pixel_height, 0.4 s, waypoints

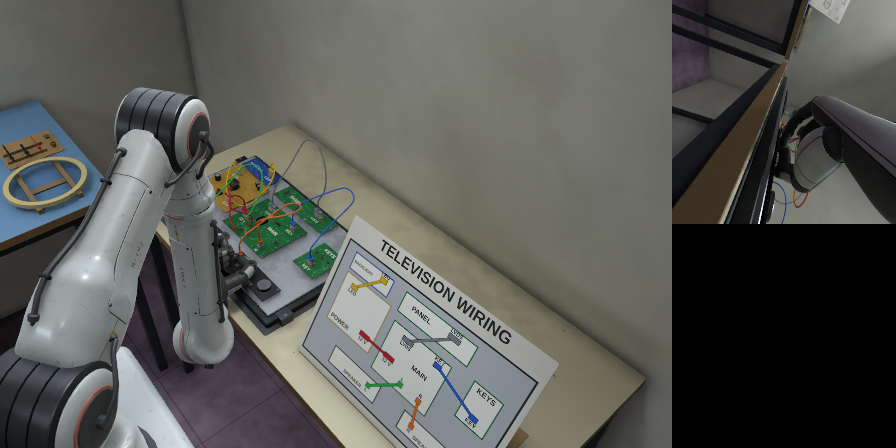R -200 917 914, 55 28 79, -79 -13 59, 0, tips 23 55 154, 30 78 155, 9 64 89, -15 61 79, -31 59 72. Base. Camera 967, 0 67 74, 100 0 0

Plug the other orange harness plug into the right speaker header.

R244255045500501500500t508518491i499483491m500500500r500500500l501500501 B500500500
